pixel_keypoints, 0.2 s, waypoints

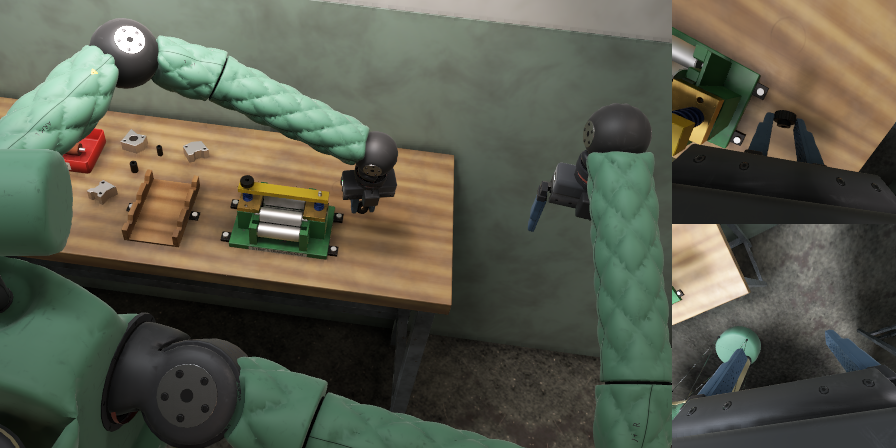R 380 11 1133, -6 65 76, 97 23 -12, 110. L 60 -39 1562, -9 48 87, 99 -7 14, 29. Base. Camera 1228, 6 -65 -76

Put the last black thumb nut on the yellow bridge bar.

R756431501692494500772522500 L535448491530473497522474499 B500500500
